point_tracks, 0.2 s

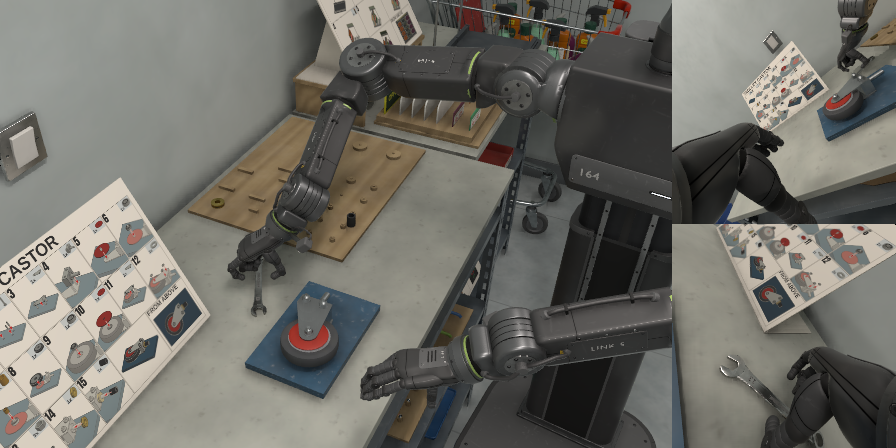R -150 106 1367, 0 79 61, -99 6 -8, 32, tips 13 8 94, 13 68 92, 5 37 62, -8 34 55, -18 33 50. L 92 244 1031, -29 73 61, 95 31 8, 81, tips 13 10 103, 18 -89 104, 3 -90 105, -11 -90 102, -24 -88 86. Base. Camera 938, 0 -79 -61
0: (252.1, 229.2, 1.294)
1: (270.1, 277.3, 1.369)
2: (243.0, 279.2, 1.365)
3: (0.013, 0.008, 0.094)
4: (0.013, 0.068, 0.092)
5: (0.005, 0.037, 0.062)
6: (-0.008, 0.034, 0.055)
7: (-0.018, 0.033, 0.050)
10: (429.4, 339.0, 0.958)
11: (431.3, 401.7, 1.035)
12: (365.8, 381.6, 1.028)
13: (0.013, 0.010, 0.103)
14: (0.018, -0.089, 0.104)
15: (0.003, -0.090, 0.105)
16: (-0.011, -0.090, 0.102)
17: (-0.024, -0.088, 0.086)
base: (0.000, 0.000, 0.000)

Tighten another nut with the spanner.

0: (252.4, 230.6, 1.296)
1: (266.5, 279.1, 1.370)
2: (246.7, 280.3, 1.368)
3: (0.014, 0.018, 0.091)
4: (0.014, 0.058, 0.091)
7: (-0.018, 0.032, 0.050)
10: (429.5, 339.0, 0.958)
11: (431.3, 401.8, 1.035)
12: (365.8, 381.6, 1.027)
